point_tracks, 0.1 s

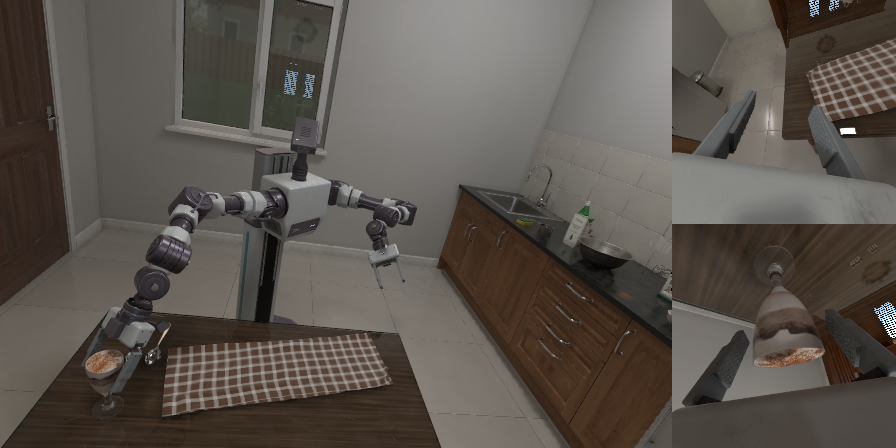R -534 343 830, -42 90 -15, 85 33 -40, 104. L 198 208 1278, 18 79 -59, -94 31 13, 70. Camera 832, 18 -91 -38
0: (128.5, 323.4, 0.847)
1: (86.6, 359.3, 0.855)
2: (118.8, 386.3, 0.805)
10: (382.5, 253.6, 1.349)
11: (379.0, 285.7, 1.284)
12: (403.5, 278.3, 1.272)

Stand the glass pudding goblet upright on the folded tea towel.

0: (125.9, 329.2, 0.846)
1: (84.0, 365.2, 0.853)
2: (116.1, 392.5, 0.803)
10: (382.5, 253.7, 1.349)
11: (379.0, 285.7, 1.284)
12: (403.5, 278.3, 1.272)
